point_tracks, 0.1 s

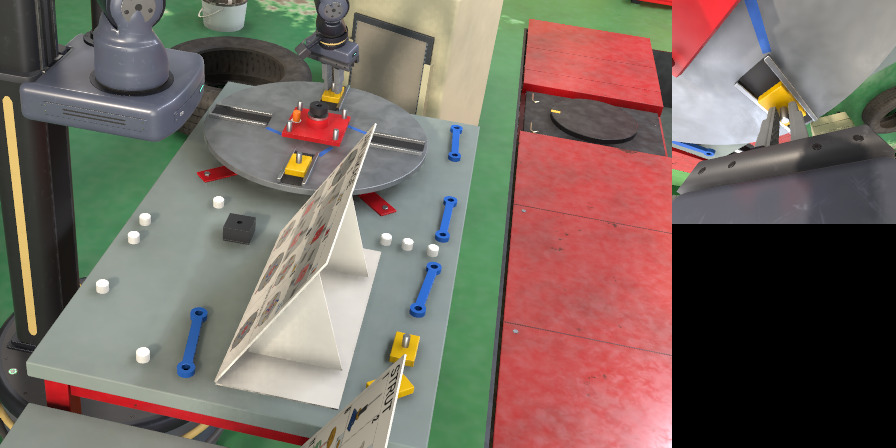R -6 -314 2134, 2 70 72, -85 -37 38, 16. Base. Camera 1011, 9 -83 -56
0: (331.2, 40.6, 2.048)
1: (339.1, 87.3, 2.127)
2: (325.5, 82.3, 2.141)
base: (0.000, 0.000, 0.000)

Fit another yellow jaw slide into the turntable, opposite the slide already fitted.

0: (331.3, 40.8, 2.048)
1: (341.0, 88.2, 2.126)
2: (323.7, 81.9, 2.143)
